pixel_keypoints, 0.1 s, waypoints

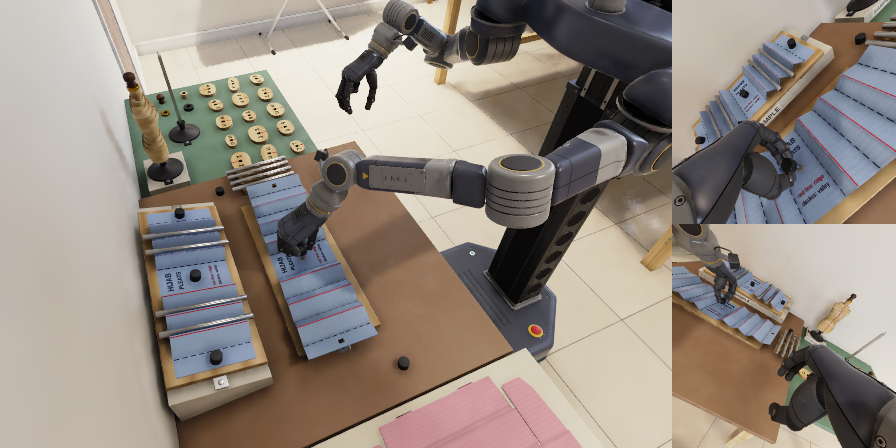R 59 -307 1117, 0 80 59, -92 23 -32, 40, tips 15 19 124, 24 74 125, 6 75 125, -10 40 66, -22 39 60. L -76 52 943, 10 65 75, 97 -24 8, 14, tips 15 -31 124, 24 -60 125, 6 -61 125, -10 -43 56, -22 -42 51. Base. Camera 790, -1 -67 -74

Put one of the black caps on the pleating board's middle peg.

R523254500531322500511327500t500500500i500500500m500500500r500500500l500500500 L455480506469532504461535506t501485496i498507498m500508496r500500500l501501501 B500499500
